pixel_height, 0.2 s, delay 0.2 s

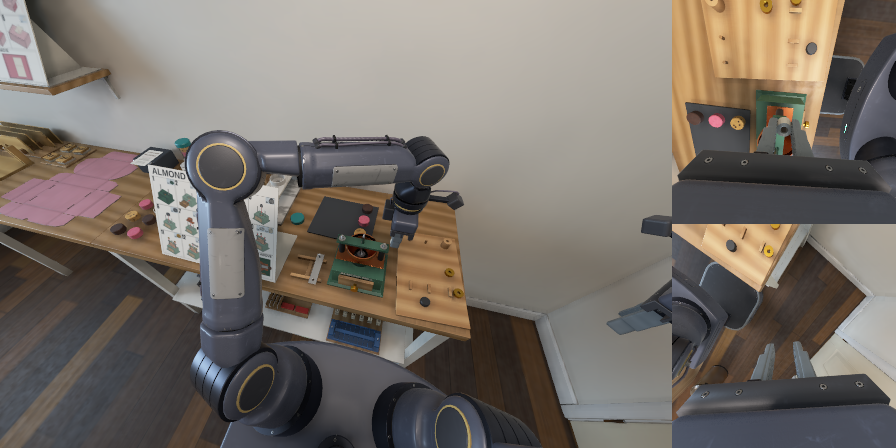R 469 377 114, 0 100 0, 90 0 44, 26. L 149 452 334, 0 100 0, -25 0 -97, 19. Base. Camera 658, 0 76 65, 100 0 0

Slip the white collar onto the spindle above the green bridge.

R626320281 L367225225500500500481
